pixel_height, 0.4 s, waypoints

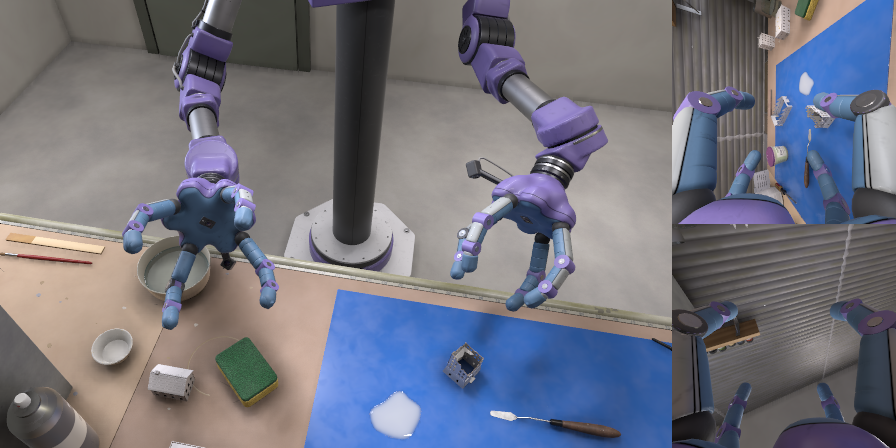R -162 565 398, 14 -24 -96, 58 -77 28, 170, tips 0 -95 179, 95 0 179, 0 95 179, -95 0 179. L 249 654 446, -50 44 -75, -56 49 67, 116, tips 0 68 179, 68 0 179, 0 -68 179, -68 0 179. Camera 825, 1 76 65, 100 -2 0

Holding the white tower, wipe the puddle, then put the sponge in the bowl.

R204284246506525449499t500500500i501500500m500499500r500500500 L483298142486506490499t500500500i500500500m500500500r500500500
